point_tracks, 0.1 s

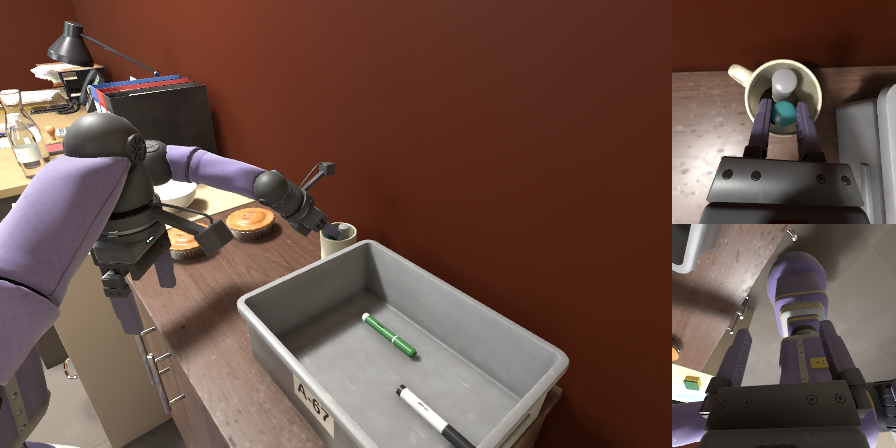R -211 85 457, 0 87 49, -10 49 -87, 68. L -10 12 861, 61 43 66, 50 43 -75, 24. Camera 542, -1 -87 -50
0: (121.7, 203.6, 0.398)
1: (167.5, 274.6, 0.495)
2: (128.5, 325.5, 0.419)
10: (291.8, 202.2, 0.782)
11: (335.4, 232.9, 0.844)
12: (325.3, 224.0, 0.877)

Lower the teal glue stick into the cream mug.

0: (121.7, 203.7, 0.398)
1: (167.4, 274.7, 0.495)
2: (128.5, 325.6, 0.419)
10: (291.7, 203.1, 0.782)
11: (337.1, 235.5, 0.839)
12: (323.5, 223.5, 0.883)
